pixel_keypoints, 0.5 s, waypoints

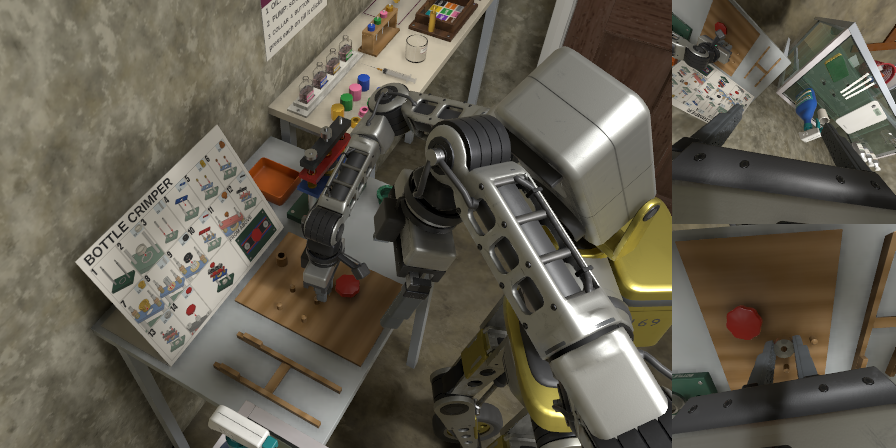R -23 137 1304, -1 64 77, -35 72 -60, 25. L 61 59 730, -29 61 74, 3 78 -62, 110. Base. Camera 1953, 0 -63 -78

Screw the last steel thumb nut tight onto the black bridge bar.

R508448503505496501509515505 L591478500 B500500500
